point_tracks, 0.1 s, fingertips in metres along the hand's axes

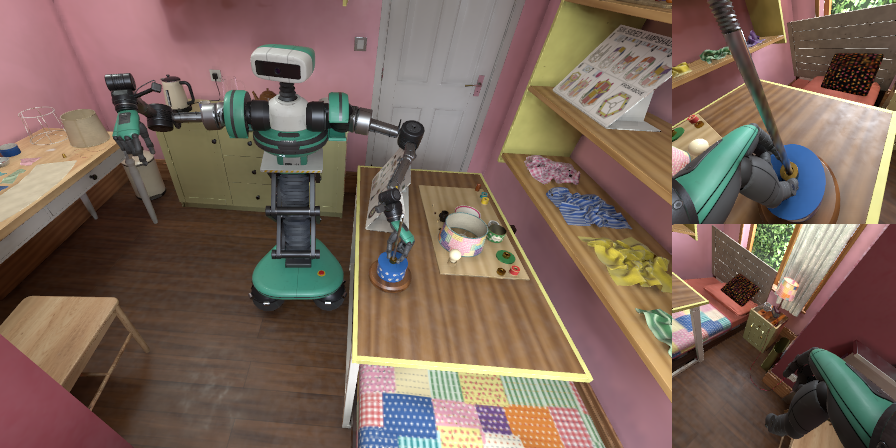R -591 -215 1003, 13 75 65, 13 63 -76, 39, tips 15 10 125, 15 83 126, 6 44 74, -10 40 66, -21 39 59. L 212 123 1145, -28 90 33, -80 -41 43, 13, tips 16 -25 124, 15 -61 125, 7 -45 63, -10 -43 56, -22 -41 51. Base. Camera 1705, 3 -77 -64
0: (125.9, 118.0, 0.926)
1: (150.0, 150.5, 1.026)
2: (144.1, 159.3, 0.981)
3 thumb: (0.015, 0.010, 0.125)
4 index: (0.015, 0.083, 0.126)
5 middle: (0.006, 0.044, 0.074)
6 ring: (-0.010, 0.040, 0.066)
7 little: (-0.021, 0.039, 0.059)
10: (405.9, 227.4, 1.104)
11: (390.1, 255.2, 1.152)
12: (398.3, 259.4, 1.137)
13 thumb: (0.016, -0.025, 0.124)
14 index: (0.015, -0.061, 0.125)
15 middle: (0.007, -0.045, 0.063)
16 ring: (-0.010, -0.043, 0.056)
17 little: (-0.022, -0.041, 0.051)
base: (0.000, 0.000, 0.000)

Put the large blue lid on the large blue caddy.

0: (126.1, 117.9, 0.926)
1: (150.2, 150.4, 1.026)
2: (144.2, 159.2, 0.981)
4 index: (0.015, 0.084, 0.126)
10: (406.2, 227.4, 1.105)
11: (390.2, 255.1, 1.153)
12: (398.8, 259.5, 1.138)
13 thumb: (0.016, -0.023, 0.125)
14 index: (0.016, -0.063, 0.125)
16 ring: (-0.010, -0.043, 0.057)
17 little: (-0.022, -0.042, 0.052)
